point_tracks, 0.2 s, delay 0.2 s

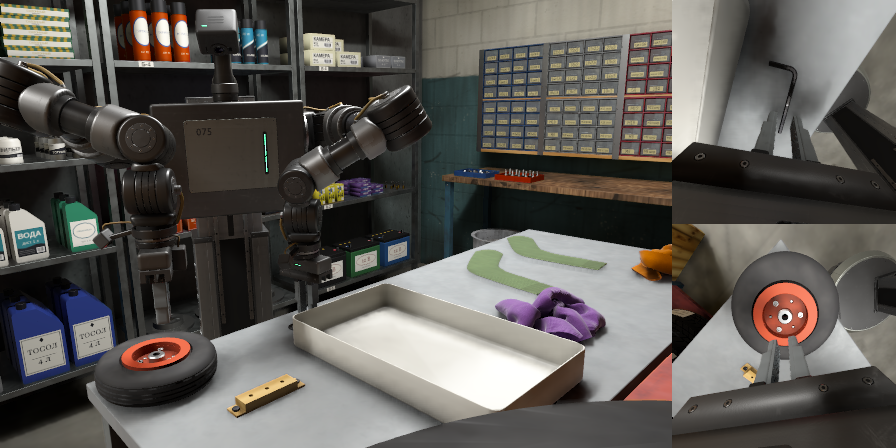R -290 151 885, 3 97 22, -23 -21 95, 14. L -62 185 1152, 3 97 23, -80 -11 59, 20. Base. Camera 460, -3 -97 -23
0: (155.3, 243.6, 0.858)
1: (161.7, 316.4, 0.869)
2: (163.4, 308.9, 0.902)
10: (303.9, 254.8, 1.124)
11: (299.5, 305.5, 1.164)
12: (313.5, 309.3, 1.140)
base: (0.000, 0.000, 0.000)

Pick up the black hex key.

0: (155.3, 243.6, 0.859)
1: (161.7, 316.3, 0.869)
2: (163.4, 308.8, 0.902)
10: (304.1, 259.8, 1.127)
11: (299.7, 310.3, 1.166)
12: (313.7, 314.2, 1.142)
